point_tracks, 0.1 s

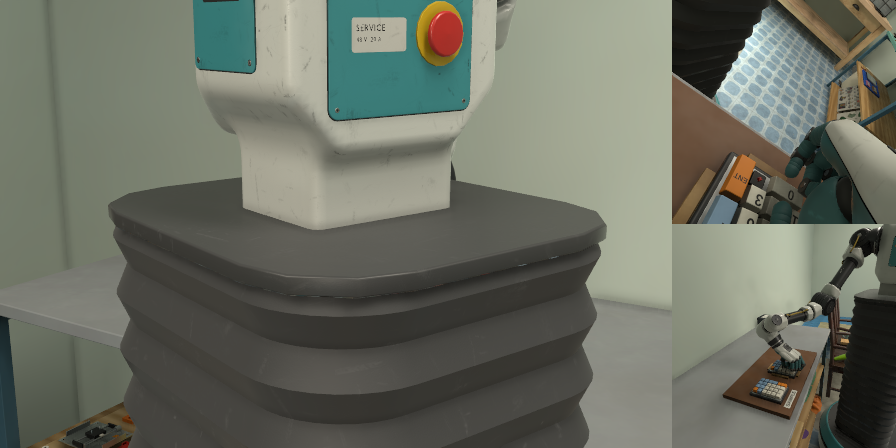R -70 154 1305, -3 98 19, -57 14 -81, 13, tips 17 28 104, 17 68 108, 6 43 74, -10 40 66, -22 40 59. Base. Camera 485, -1 -97 -22
0: (290.1, 247.7, 1.282)
1: (295.0, 323.8, 1.318)
2: (281.6, 328.9, 1.292)
3: (0.017, 0.028, 0.104)
4: (0.017, 0.068, 0.108)
5: (0.006, 0.043, 0.074)
6: (-0.010, 0.040, 0.066)
7: (-0.022, 0.040, 0.059)
base: (0.000, 0.000, 0.000)

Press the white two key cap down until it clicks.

0: (290.5, 253.1, 1.283)
1: (295.7, 329.2, 1.319)
2: (281.1, 334.6, 1.290)
3: (0.018, 0.025, 0.108)
